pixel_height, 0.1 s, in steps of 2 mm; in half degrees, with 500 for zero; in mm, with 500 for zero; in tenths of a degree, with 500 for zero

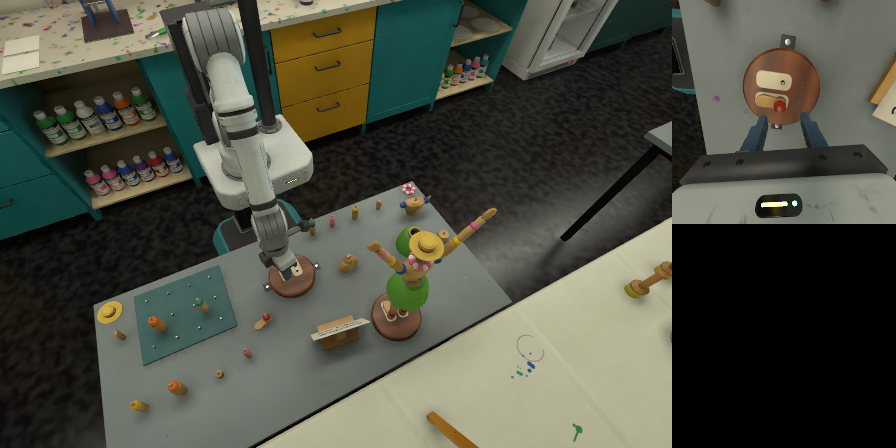R -144 856 444, 1 100 0, 63 0 -77, 47. Base. Camera 1662, 1 82 57, 100 -1 0

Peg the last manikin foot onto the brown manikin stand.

R277276403500463500500 B500500500
